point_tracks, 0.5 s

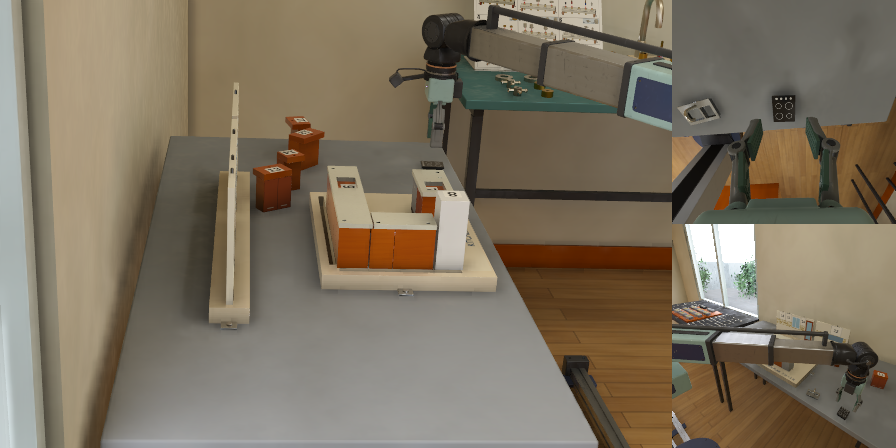R 210 -185 2324, -5 93 36, -2 -37 93, 56. Camera 717, 5 -93 -37
0: (438.8, 81.0, 2.281)
1: (435.7, 141.4, 2.289)
2: (432.0, 130.9, 2.360)

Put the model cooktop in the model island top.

0: (436.9, 102.7, 2.297)
1: (433.6, 162.6, 2.306)
2: (430.5, 151.5, 2.377)
